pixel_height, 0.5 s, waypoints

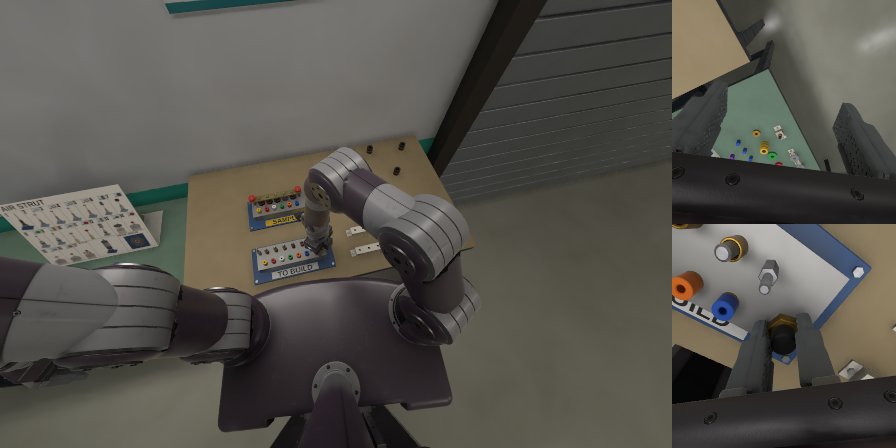R -55 808 323, 0 100 0, 54 0 84, 24. L -491 558 6, 1 100 0, -37 1 -93, 94. Base. Camera 866, 0 89 46, 100 0 0

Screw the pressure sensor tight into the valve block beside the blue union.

R319248059500461500514 L097346309
